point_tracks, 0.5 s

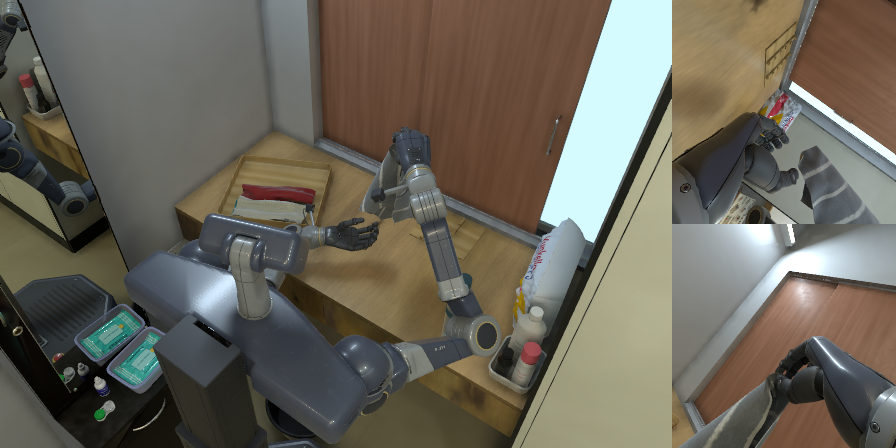R 152 -191 1453, -10 -22 97, -8 -97 -22, 0, tips 17 46 121, 22 59 126, 4 55 124, -13 51 122, -28 53 109. L 93 -1 1753, 66 -33 -68, -75 -32 -58, 40, tips 15 -19 124, 21 -74 125, 4 -74 125, -13 -75 122, -28 -77 110. Base. Camera 2235, -1 -70 -72
0: (408.6, 149.2, 1.336)
1: (398.0, 148.6, 1.455)
2: (397.5, 140.4, 1.451)
3: (0.017, 0.046, 0.121)
4: (0.022, 0.059, 0.126)
5: (0.004, 0.055, 0.124)
6: (-0.013, 0.051, 0.122)
7: (-0.028, 0.053, 0.109)
10: (339.5, 235.6, 1.834)
11: (359.1, 219.4, 1.735)
12: (373.9, 225.9, 1.770)
13: (0.015, -0.019, 0.124)
14: (0.021, -0.074, 0.125)
15: (0.004, -0.074, 0.125)
16: (-0.013, -0.075, 0.122)
17: (-0.028, -0.077, 0.110)
base: (0.000, 0.000, 0.000)

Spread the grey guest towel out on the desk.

0: (422.3, 147.6, 1.337)
1: (403.0, 149.0, 1.453)
2: (401.7, 140.9, 1.449)
3: (0.018, 0.061, 0.114)
4: (0.020, 0.043, 0.120)
5: (0.005, 0.050, 0.122)
10: (340.4, 235.5, 1.833)
11: (359.8, 220.2, 1.733)
12: (374.7, 227.2, 1.766)
